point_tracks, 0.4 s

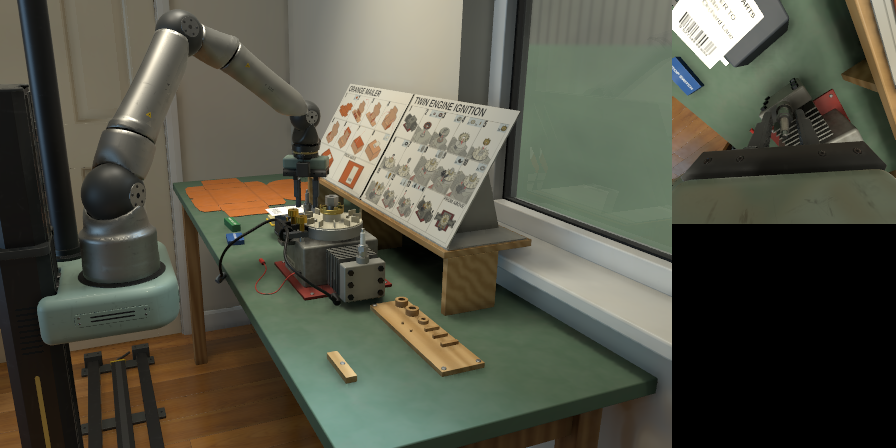R -75 -55 1581, 1 96 29, 99 4 -16, 33. Base. Camera 539, 0 -96 -29
0: (305.0, 155.8, 1.547)
1: (295.9, 201.4, 1.586)
2: (316.1, 202.1, 1.577)
base: (0.000, 0.000, 0.000)

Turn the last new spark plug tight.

0: (304.8, 156.0, 1.547)
1: (297.9, 203.8, 1.564)
2: (313.7, 200.1, 1.599)
